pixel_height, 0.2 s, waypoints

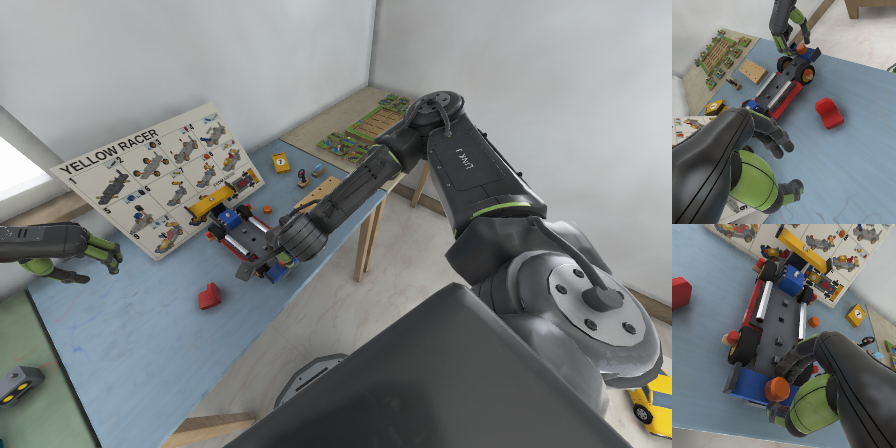R -128 499 283, 1 100 -1, -62 1 78, 29, tips 15 26 124, 24 70 125, 6 69 125, -10 43 56, -22 42 51. L -467 405 201, -1 100 0, -84 -1 -54, 33, tips 16 -23 124, 24 -70 126, 6 -71 125, -10 -41 66, -21 -39 59. Base. Camera 584, 0 78 62, 100 0 0

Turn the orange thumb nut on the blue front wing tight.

R284258085499444502503t500498500i500501500m500500500r500498506l500498505 L096271179500500500499t500500500l501500499 B500500500
